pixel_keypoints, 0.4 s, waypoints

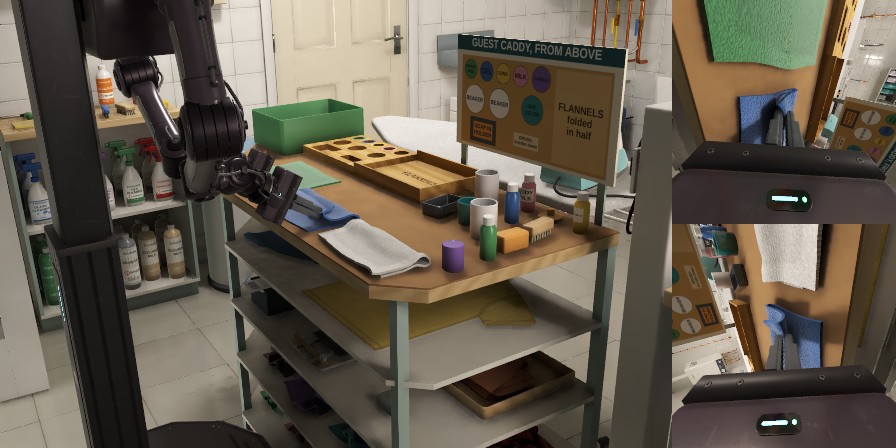R -46 -29 1535, 77 32 55, -42 90 6, 2. L -117 -83 1694, 77 33 55, 42 -90 -6, 4. Base. Camera 528, -4 -94 -34

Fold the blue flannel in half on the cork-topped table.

R430461501477479500475489500 L407429501451447500448457501 B500500500
